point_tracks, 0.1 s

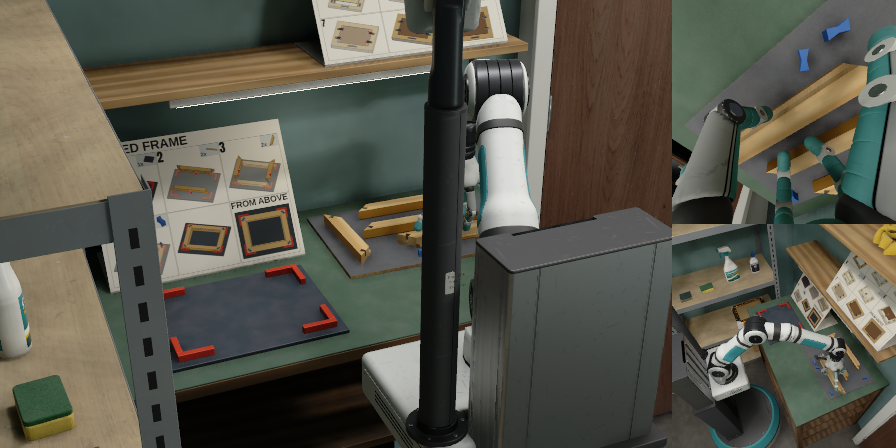R 271 -14 2113, 2 90 44, -32 -41 85, 54, tips 0 -35 147, 113 -36 129, 21 28 147, -21 28 147, -113 -36 129. Base. Camera 976, -2 -90 -44
0: (459.7, 166.5, 2.059)
1: (465.1, 223.7, 2.081)
2: (450.6, 209.9, 2.145)
3: (0.000, -0.035, 0.147)
4: (0.113, -0.036, 0.129)
5: (0.021, 0.028, 0.147)
6: (-0.021, 0.028, 0.147)
7: (-0.113, -0.036, 0.129)
base: (0.000, 0.000, 0.000)

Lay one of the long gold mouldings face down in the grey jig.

0: (459.2, 168.3, 2.063)
1: (464.3, 224.9, 2.086)
2: (450.8, 212.3, 2.145)
3: (0.000, -0.031, 0.147)
5: (0.018, 0.024, 0.147)
6: (-0.018, 0.024, 0.147)
